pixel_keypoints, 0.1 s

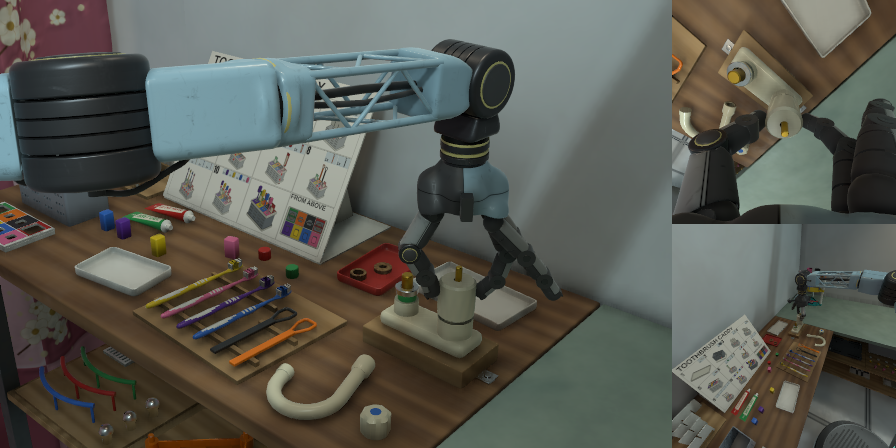R 161 78 1118, 2 90 44, 100 0 -5, 42, tips 0 -34 175, 30 113 167, 0 31 178, -30 118 162. Camera 683, 0 -90 -44

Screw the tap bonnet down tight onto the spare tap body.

R624461500603579506637590493t500533488i500497502m500452477r500492506
